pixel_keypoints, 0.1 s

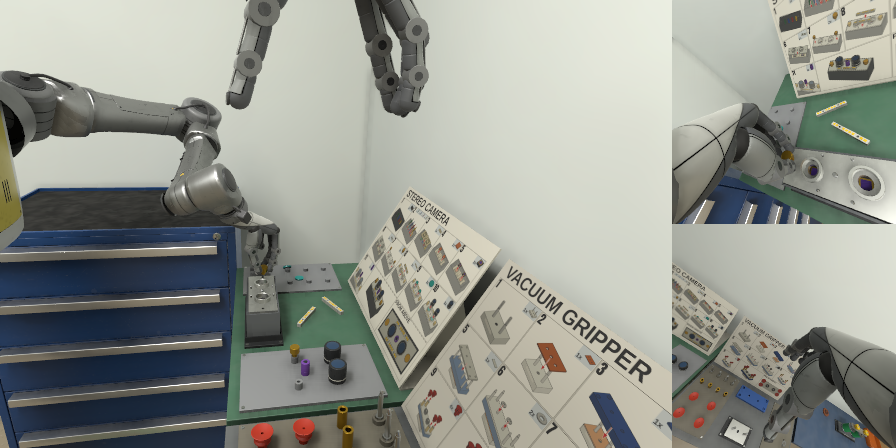R -12 -101 324, -4 94 33, 98 -2 19, 104, tips 9 -10 133, 25 112 135, 7 113 135, -11 113 131. L -168 97 968, -4 94 33, -63 24 -74, 7, tips 16 -38 134, 26 -62 136, 6 -59 133, -12 -47 60. Base. Camera 509, 4 -95 -32

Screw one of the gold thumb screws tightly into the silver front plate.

R492092504404300503562309503 L425494505423568507430564502t502479493i497513496m501507497r500500500 B500500500
